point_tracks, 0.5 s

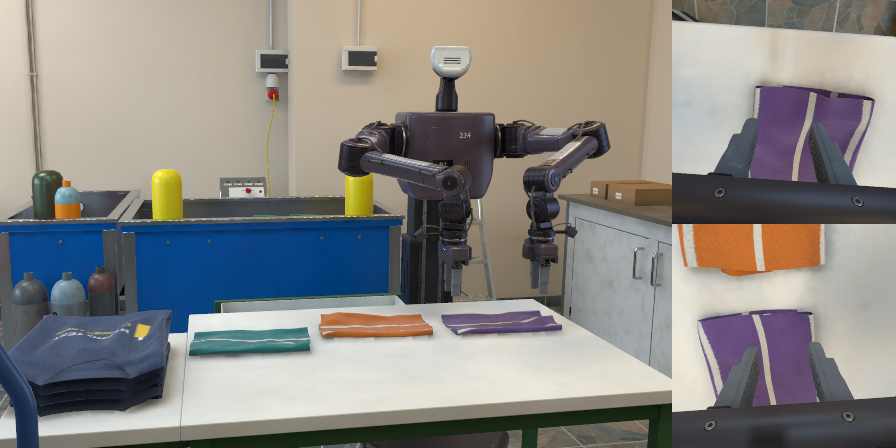R 301 169 1843, 0 99 16, -16 -16 97, 43. L 538 165 1881, 0 99 16, 16 16 -98, 44. Base. Camera 1349, 0 -99 -16
0: (452.5, 242.6, 1.824)
1: (455.1, 291.1, 1.812)
2: (447.3, 285.1, 1.874)
10: (540.2, 240.8, 1.862)
11: (543.4, 288.4, 1.849)
12: (532.7, 282.5, 1.912)
base: (0.000, 0.000, 0.000)

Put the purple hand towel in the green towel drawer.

0: (453.9, 254.6, 1.825)
1: (456.4, 303.1, 1.813)
2: (449.1, 296.9, 1.874)
10: (540.0, 253.2, 1.856)
11: (542.8, 300.8, 1.845)
12: (532.9, 294.8, 1.905)
